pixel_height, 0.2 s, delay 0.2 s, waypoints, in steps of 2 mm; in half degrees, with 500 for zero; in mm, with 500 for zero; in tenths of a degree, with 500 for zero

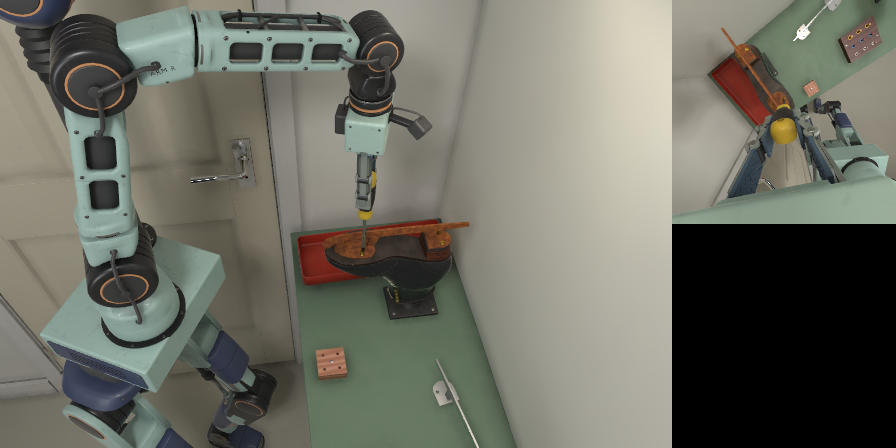R 51 691 666, 0 100 -1, -20 -1 -98, 32. Base. Camera 1891, 0 76 65, 100 0 0

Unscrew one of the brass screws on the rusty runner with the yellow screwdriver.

R364191597500507500468 B500500500
